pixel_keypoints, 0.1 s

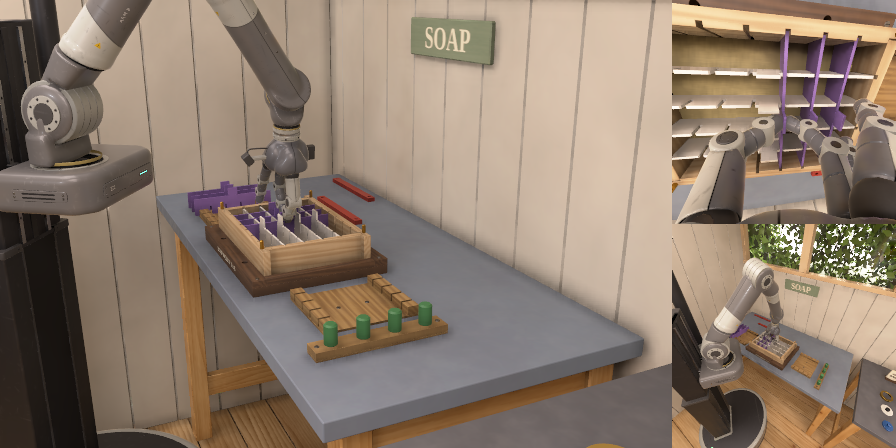R -114 -30 1620, -4 90 44, -40 -42 82, 0, tips 0 -12 175, 30 99 175, 0 9 177, -30 94 177. Base. Camera 575, -2 -95 -31

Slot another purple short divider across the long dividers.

R450405500t500501500i500500500m500499500r500500500 B500500500
